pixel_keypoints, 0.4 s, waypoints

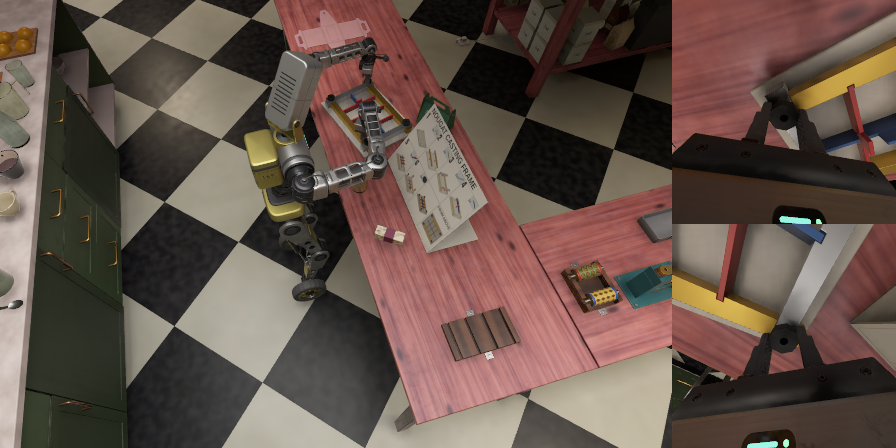R 146 -381 1986, 3 49 87, 93 30 -21, 35. L 162 -727 2182, 3 49 87, -17 86 -48, 35. Base. Camera 2547, -3 -49 -87

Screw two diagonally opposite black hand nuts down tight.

R531349501530374501531378502 L531257501529287505532284496 B500500500
